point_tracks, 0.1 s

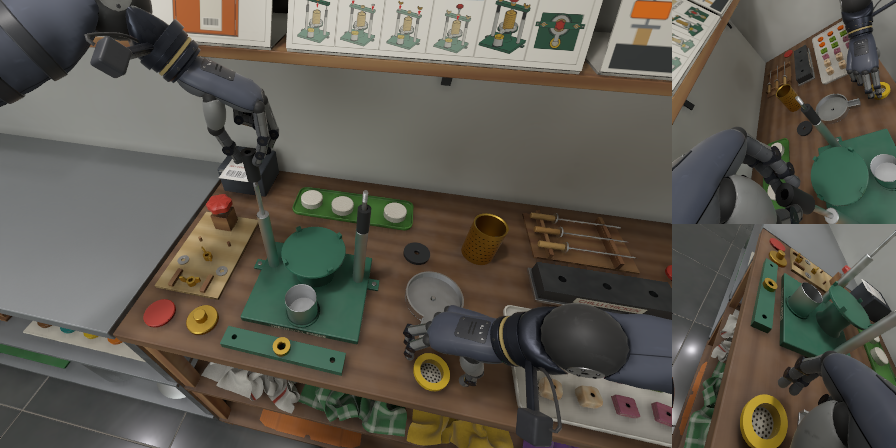R 162 222 510, 0 68 73, -84 -39 36, 72, tips 15 4 124, 24 90 126, 6 90 126, -9 40 66, -21 39 60. L -130 -104 483, 2 70 71, -99 11 -8, 13, tips 14 -30 124, 25 -57 126, 6 -59 125, -10 -43 56, -22 -42 51. Base. Camera 571, 0 -69 -73
0: (458.4, 330.0, 0.422)
1: (465.6, 379.6, 0.493)
2: (410.1, 347.8, 0.526)
3: (0.015, 0.004, 0.124)
4: (0.024, 0.090, 0.126)
5: (0.006, 0.090, 0.126)
6: (-0.009, 0.040, 0.066)
7: (-0.021, 0.039, 0.060)
10: (227.4, 70.5, 0.397)
11: (237.2, 154.8, 0.481)
12: (259.5, 152.7, 0.484)
13: (0.014, -0.030, 0.124)
14: (0.025, -0.057, 0.126)
15: (0.006, -0.059, 0.125)
16: (-0.010, -0.043, 0.056)
17: (-0.022, -0.042, 0.051)
base: (0.000, 0.000, 0.000)

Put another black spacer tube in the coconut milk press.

0: (458.3, 330.0, 0.422)
1: (465.6, 379.7, 0.493)
2: (409.9, 347.7, 0.526)
3: (0.015, 0.003, 0.124)
4: (0.024, 0.089, 0.126)
5: (0.006, 0.091, 0.126)
10: (228.2, 74.0, 0.400)
11: (242.2, 156.8, 0.485)
12: (255.6, 155.5, 0.486)
13: (0.017, -0.043, 0.120)
14: (0.023, -0.051, 0.123)
15: (0.006, -0.054, 0.123)
